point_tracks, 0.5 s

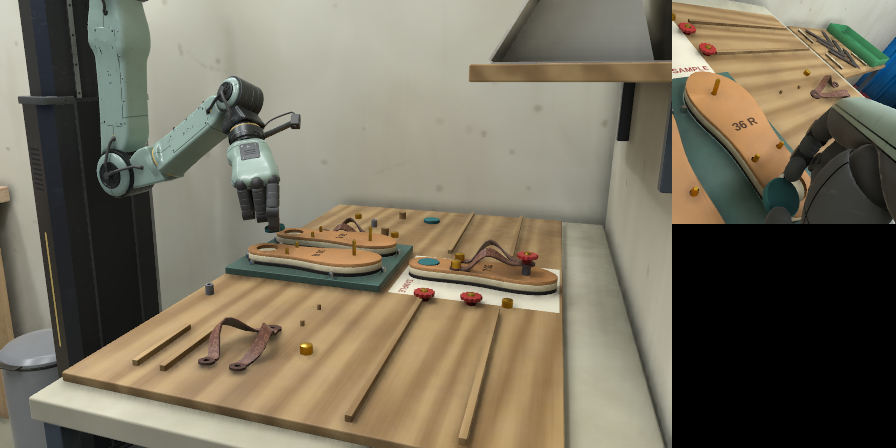R -111 9 1058, 15 96 25, 13 23 -96, 16, tips 23 31 129, 23 80 131, 8 54 78, -13 50 69. Base. Camera 343, 0 -97 -25
0: (260.6, 161.9, 1.028)
1: (272.4, 225.5, 1.076)
2: (273.1, 230.4, 1.041)
3: (0.023, 0.031, 0.129)
4: (0.023, 0.080, 0.131)
5: (0.008, 0.054, 0.078)
6: (-0.013, 0.050, 0.069)
base: (0.000, 0.000, 0.000)

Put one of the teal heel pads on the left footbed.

0: (278.4, 159.4, 1.092)
1: (290.9, 219.8, 1.134)
2: (291.9, 222.4, 1.114)
3: (0.022, 0.035, 0.127)
4: (0.024, 0.075, 0.129)
6: (-0.013, 0.050, 0.070)
